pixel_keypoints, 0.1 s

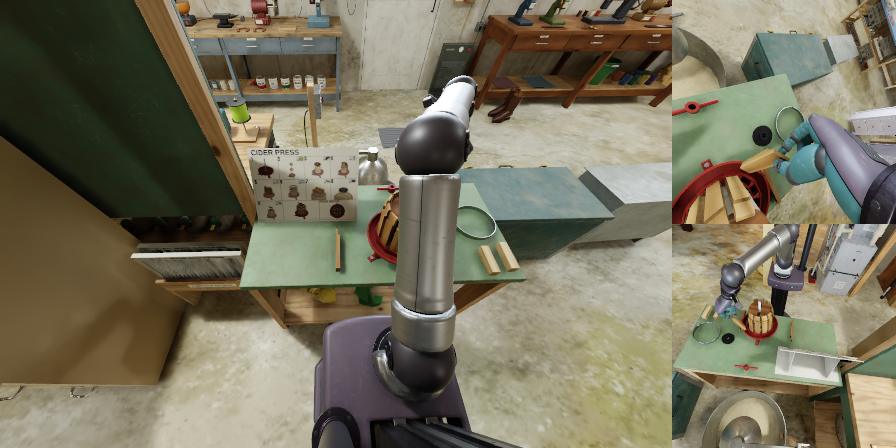R 352 -190 747, -20 78 59, 84 -18 52, 0, tips 15 36 124, 16 55 126, 6 45 63, -10 43 56, -22 42 51. Base. Camera 772, 0 -59 -81

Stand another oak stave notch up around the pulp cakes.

R625372498605427496607426496t501507497i501493498m500500500r500500500l501500501 B500500500
